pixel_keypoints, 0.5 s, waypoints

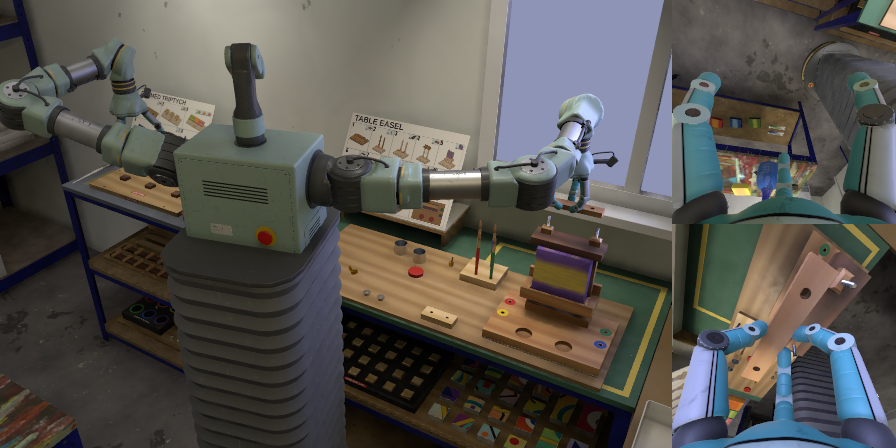R 567 -48 1612, 5 86 51, -55 45 -70, 29, tips 0 -29 147, 15 10 145, -17 10 145. L -541 -215 1778, 3 87 50, 98 -11 13, 142, tips 0 82 147, 71 -41 147, -71 -41 147. Base. Camera 1131, -3 -86 -50

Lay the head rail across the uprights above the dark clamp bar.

R740416479736479476732488482t500508498i500494499m499495500 L292317500331376500270384500 B500500500
